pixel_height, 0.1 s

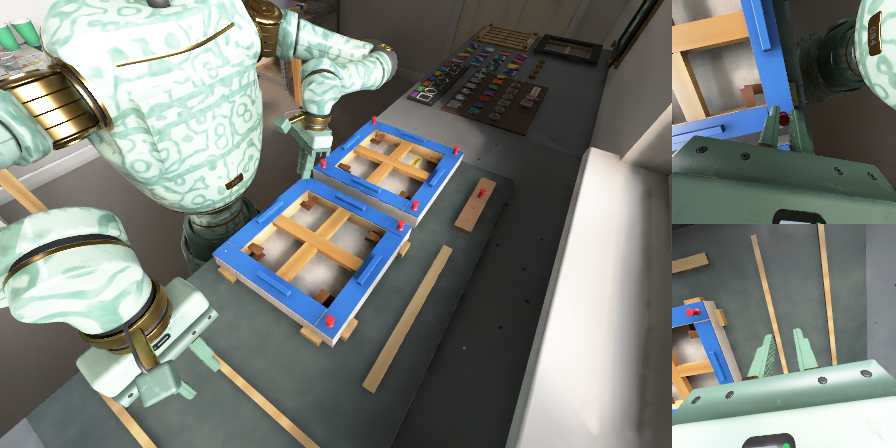R -166 403 101, 17 98 -13, -56 -2 -83, 27. L -75 474 578, -22 97 -13, -50 0 87, 13. Base. Camera 562, 1 76 65, 100 -1 0

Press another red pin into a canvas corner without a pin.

R197373159 L303173077500500501487 B500500500
